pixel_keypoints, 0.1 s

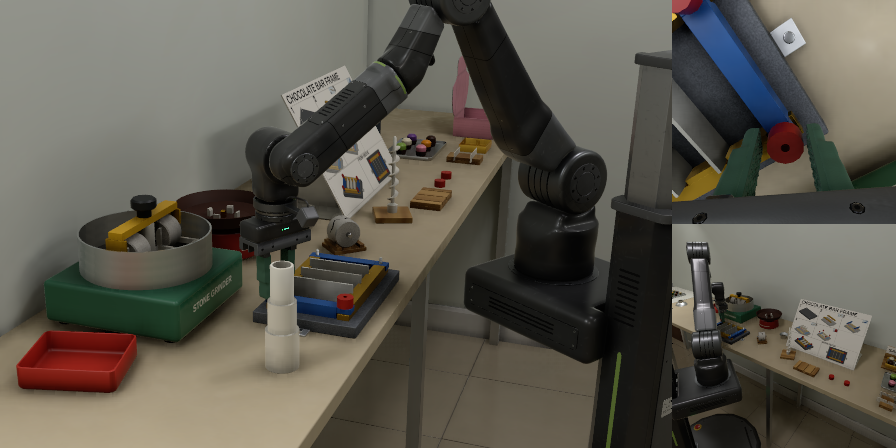R -97 102 1502, -1 95 32, -73 21 -65, 34. Base. Camera 639, 1 -95 -32

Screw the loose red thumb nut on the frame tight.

R439488499445583504433602495 B500500500
